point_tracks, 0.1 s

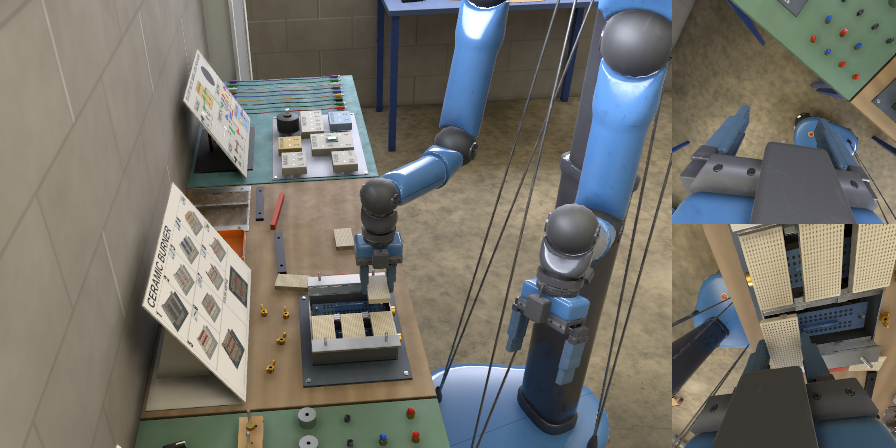R 89 132 1454, 2 83 56, -100 5 -5, 45. L 325 216 1083, -13 94 32, -54 -34 77, 94. Base. Camera 1841, -2 -83 -56
0: (377.5, 238.6, 1.388)
1: (391.4, 283.5, 1.456)
2: (361.4, 285.2, 1.453)
10: (555.3, 290.2, 1.045)
11: (511.6, 341.3, 1.127)
12: (566.5, 376.5, 1.039)
base: (0.000, 0.000, 0.000)

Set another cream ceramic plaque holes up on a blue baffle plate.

0: (377.6, 239.5, 1.387)
1: (389.5, 284.2, 1.456)
2: (363.9, 285.8, 1.453)
